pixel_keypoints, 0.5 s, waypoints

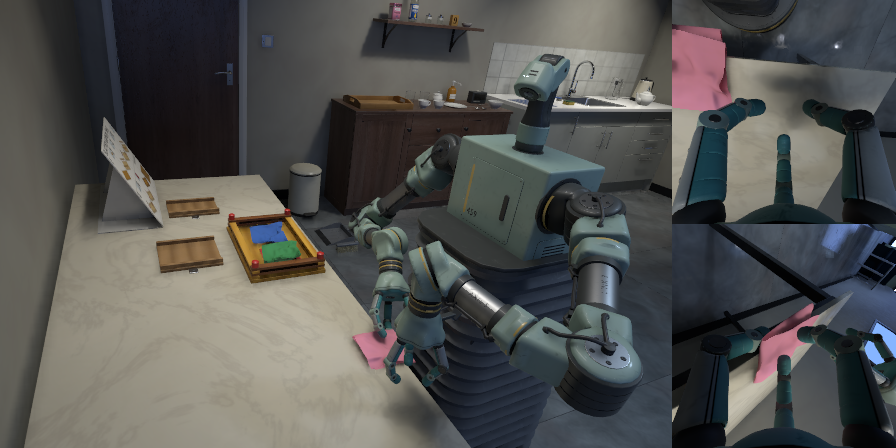R 133 260 1071, -3 89 -46, 9 -46 -88, 36, tips 0 -26 146, 22 13 146, -23 13 146. L 146 288 883, -9 90 43, 85 29 -44, 49, tips 0 33 147, 28 -16 147, -28 -17 147. Base. Camera 693, 9 -90 -43

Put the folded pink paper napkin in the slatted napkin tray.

R554590499554664493557659506t500508500i493496500m507496500 L583644500592730498556706501t500500500i500500500m500500500 B500500500
